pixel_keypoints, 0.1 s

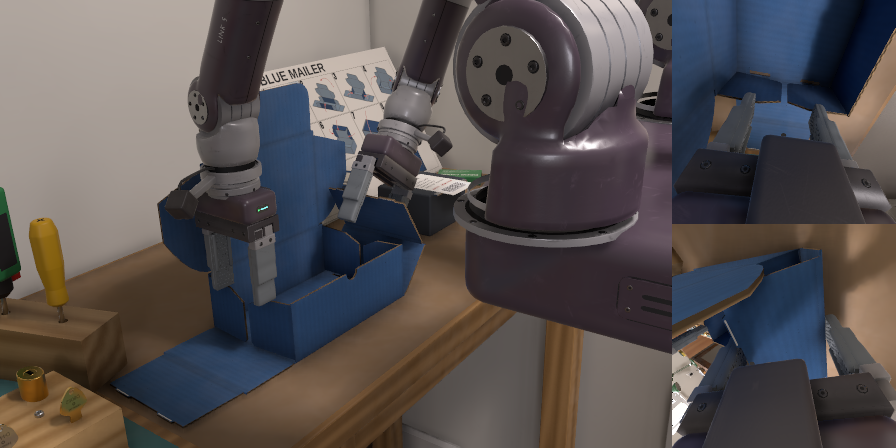R 47 -1 1039, -34 93 -13, 57 31 76, 89. L -113 74 866, 5 94 35, 75 19 -63, 64. Base. Camera 1300, -5 -94 -35

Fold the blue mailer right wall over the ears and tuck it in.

R552379489501466481542512484 L397457502433611500384584504 B500500500
